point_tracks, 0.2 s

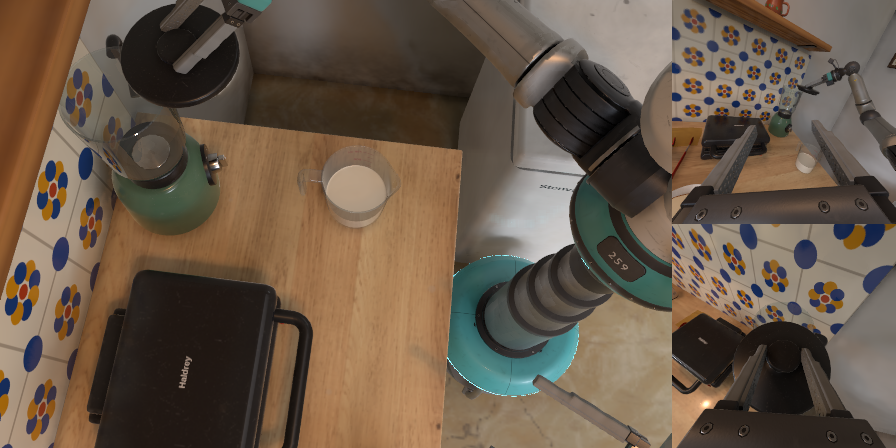R -193 -220 770, -71 45 53, -35 -89 30, 50. L 193 206 656, -82 -51 24, 50 -86 -12, 80. Camera 1072, 0 -31 -95
0: (239.2, -22.7, 0.706)
1: (184.8, 65.8, 0.760)
2: (169.1, 19.6, 0.781)
10: (628.8, 492.8, 0.627)
11: (546.7, 381.6, 0.650)
12: (495.1, 460.5, 0.662)

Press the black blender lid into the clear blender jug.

0: (239.1, -22.5, 0.706)
1: (183.3, 62.8, 0.760)
2: (169.9, 23.1, 0.778)
10: (628.8, 492.8, 0.627)
11: (546.7, 381.7, 0.650)
12: (495.1, 460.5, 0.662)
